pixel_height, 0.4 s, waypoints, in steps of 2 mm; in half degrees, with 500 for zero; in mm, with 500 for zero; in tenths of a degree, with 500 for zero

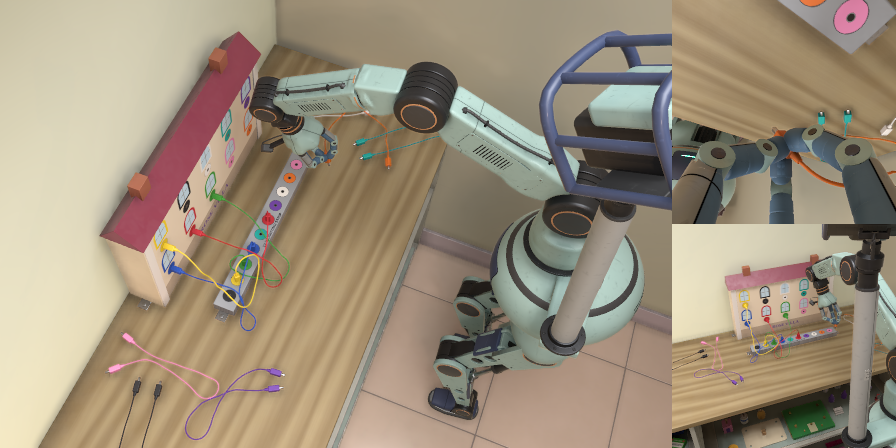R 38 1489 1025, 48 88 6, 27 -21 94, 1, tips 0 -3 142, 10 3 145, -11 4 144. Base. Camera 2420, 4 87 49, 100 -4 0

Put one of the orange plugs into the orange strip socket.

R294162451553489517523t500516488i467487473m533487473
